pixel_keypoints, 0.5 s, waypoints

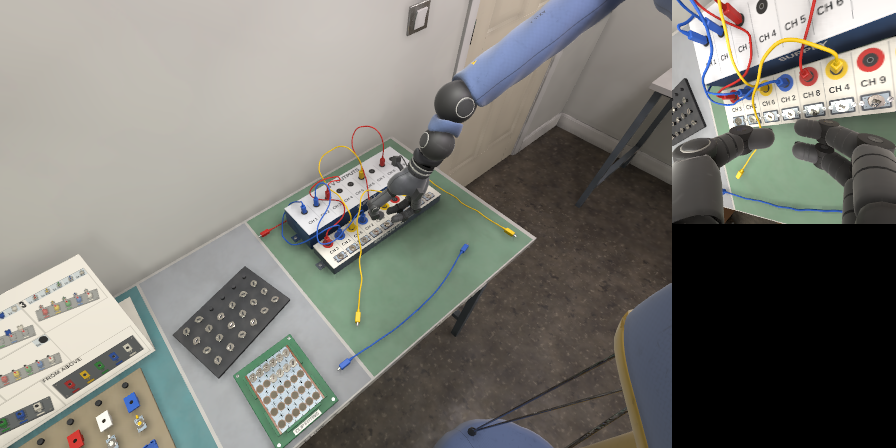R 136 -19 1035, -36 62 70, 87 -7 50, 21, tips 0 -23 159, 15 21 160, -15 21 160. Base. Camera 921, -4 -61 -79

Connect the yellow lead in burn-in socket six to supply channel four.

R542480468527540452539544429t500500500i500501500m500500500 B500500500
